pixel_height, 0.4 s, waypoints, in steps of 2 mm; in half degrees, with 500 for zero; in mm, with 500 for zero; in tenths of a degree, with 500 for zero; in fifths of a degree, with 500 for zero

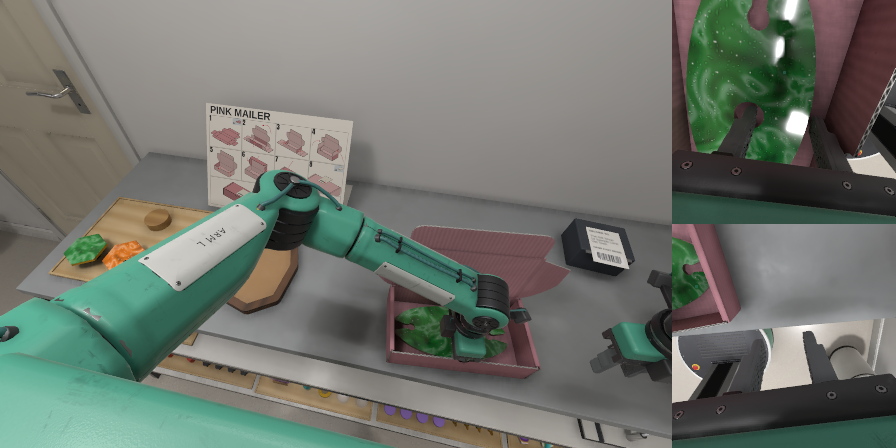R 469 572 173, 0 100 1, 99 0 -13, 40. L 251 704 257, 0 100 0, -13 0 -99, 56. Base. Head 12 49. Camera 1522, 0 76 65, 100 0 0

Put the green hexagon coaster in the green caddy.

R613366475500500500500 L454332445500498500500 B500500500
